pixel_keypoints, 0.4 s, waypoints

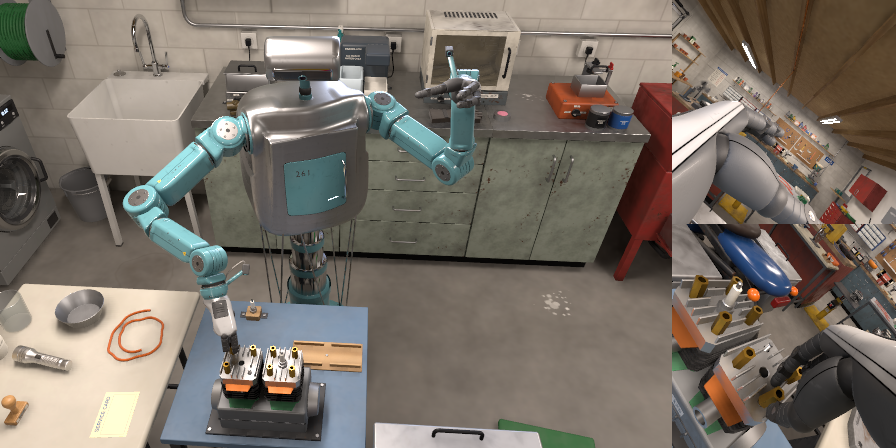R -260 300 1272, 0 78 62, 28 59 -75, 7, tips 10 31 124, 22 62 125, 7 44 70. L 221 -269 1085, -80 33 -50, -59 -27 76, 96, tips 15 12 123, 21 -106 124, 4 -106 125. Base. Camera 2015, 0 -78 -62

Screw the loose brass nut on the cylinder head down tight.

R388630500394675498396683502t502515498i501485497m500500499 B500500500
